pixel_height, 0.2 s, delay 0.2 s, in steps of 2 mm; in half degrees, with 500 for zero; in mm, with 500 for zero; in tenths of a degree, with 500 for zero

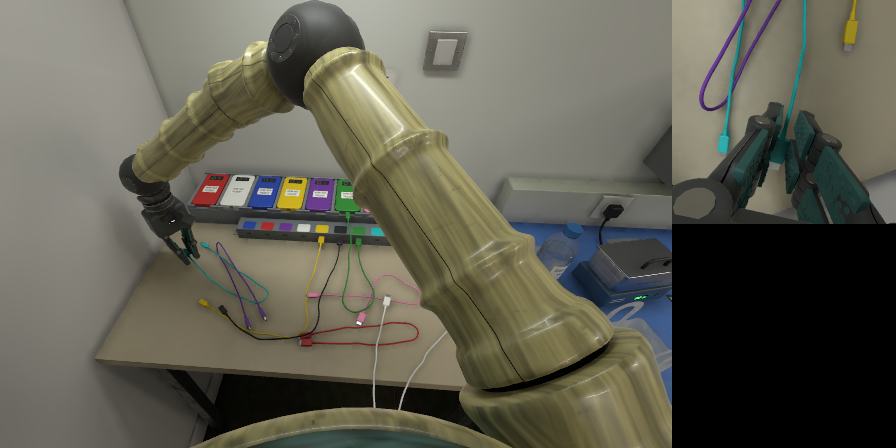R -378 631 535, 9 99 -7, -68 1 -73, 14. Base. Camera 1495, 0 70 71, 100 0 0

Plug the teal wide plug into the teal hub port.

R170260464499519499486 B500500500
